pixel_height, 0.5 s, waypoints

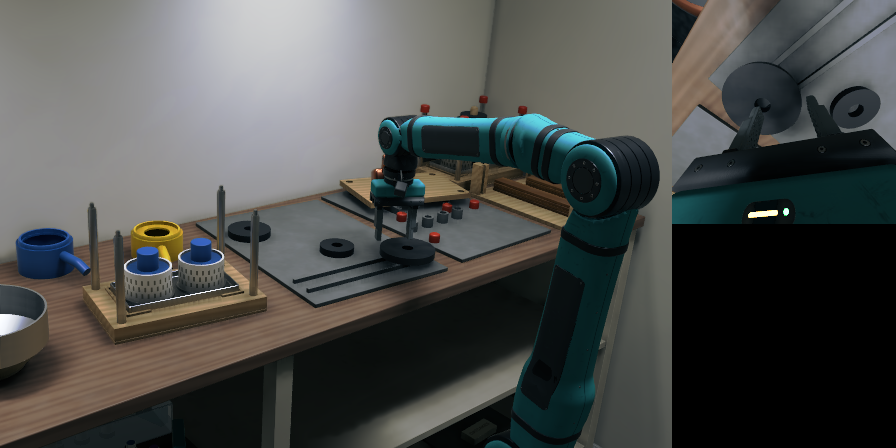R 168 678 1713, 0 100 -1, -98 0 -21, 61. Base. Camera 749, 2 36 93, 100 -6 0

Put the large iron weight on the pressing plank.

R392248034500500500500 B500500500
